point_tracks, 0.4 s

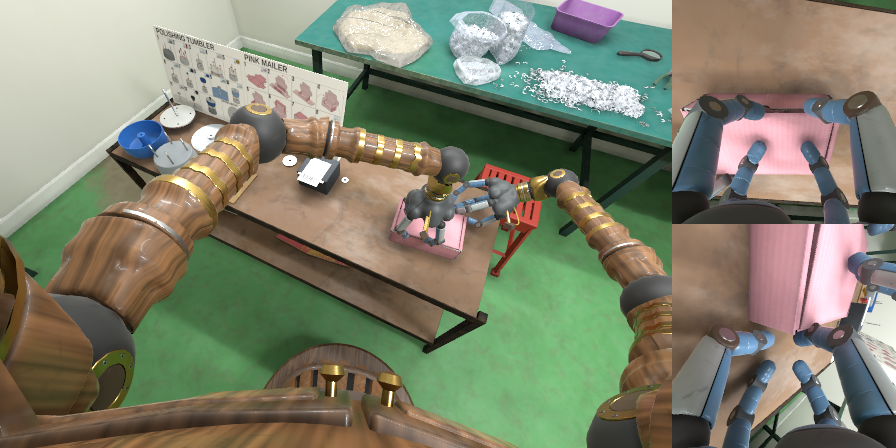R 413 -55 988, -78 21 59, -31 -95 -7, 42, tips 0 -31 179, 32 -2 179, 0 31 179, -30 0 179. L 255 13 892, 1 51 86, -90 37 -21, 73, tips 0 48 179, 43 -4 178, 4 -45 178, -45 3 178. Base. Camera 856, 0 -52 -85
0: (495.5, 197.6, 0.917)
1: (459.1, 215.5, 0.990)
2: (453.9, 198.2, 0.986)
3: (0.000, -0.031, 0.179)
4: (0.032, -0.002, 0.179)
5: (0.000, 0.031, 0.179)
6: (-0.030, 0.000, 0.179)
10: (428.7, 205.2, 0.788)
11: (405.1, 232.8, 0.882)
12: (430.8, 221.4, 0.902)
13: (0.000, 0.048, 0.179)
14: (0.043, -0.004, 0.178)
15: (0.004, -0.045, 0.178)
16: (-0.045, 0.003, 0.178)
base: (0.000, 0.000, 0.000)

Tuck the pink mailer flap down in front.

0: (495.5, 197.7, 0.917)
1: (459.0, 215.5, 0.990)
2: (453.9, 198.2, 0.986)
3: (0.000, -0.030, 0.179)
4: (0.033, -0.002, 0.179)
6: (-0.030, 0.000, 0.178)
10: (428.7, 203.2, 0.799)
11: (405.1, 231.1, 0.892)
12: (430.9, 219.9, 0.912)
13: (0.000, 0.047, 0.179)
14: (0.048, 0.000, 0.179)
15: (0.000, -0.047, 0.179)
16: (-0.049, -0.001, 0.179)
